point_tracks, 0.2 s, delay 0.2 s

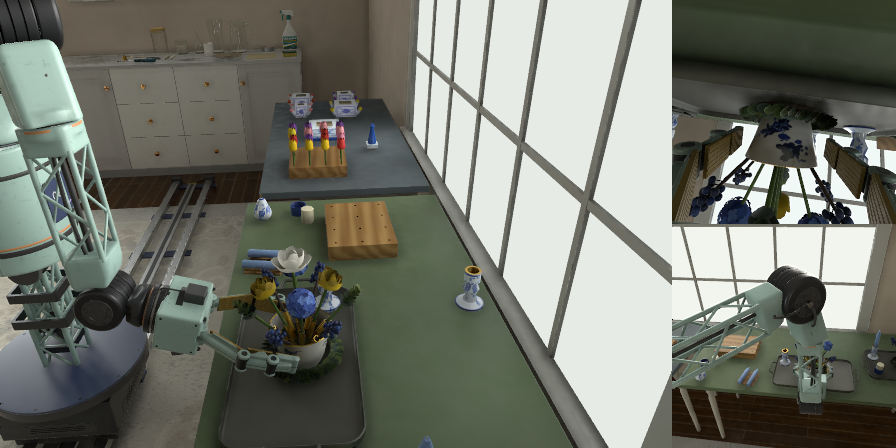R -83 209 938, 96 22 16, -3 -48 88, 138. Base. Camera 689, -3 -88 -48
0: (227.6, 321.7, 0.919)
1: (288.9, 364.5, 0.869)
2: (292.8, 307.7, 1.007)
base: (0.000, 0.000, 0.000)

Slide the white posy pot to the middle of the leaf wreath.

0: (199.4, 316.1, 0.911)
1: (259.6, 359.0, 0.861)
2: (267.5, 302.5, 0.999)
